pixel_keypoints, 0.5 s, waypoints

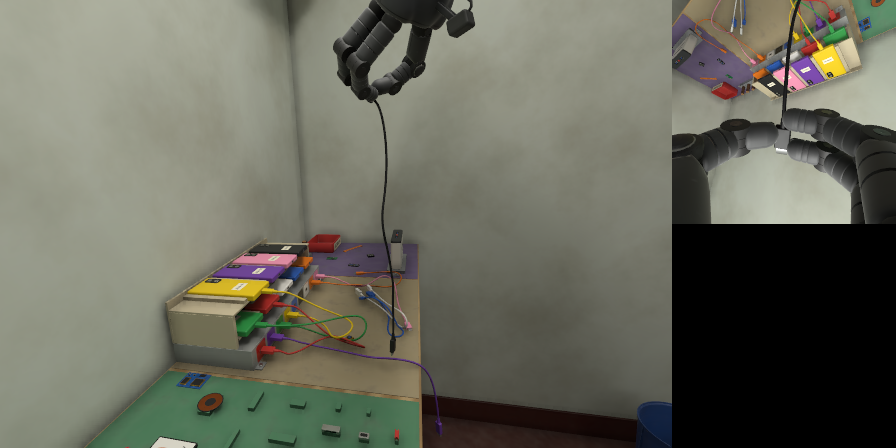R 48 -200 500, -39 59 71, -79 19 -59, 5, tips 0 -17 159, 15 8 162, -15 14 161. Base. Camera 1200, -5 -97 -23

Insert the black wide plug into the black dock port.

R563176413534310441522310454t500508496i500493496m500493497 B500500500
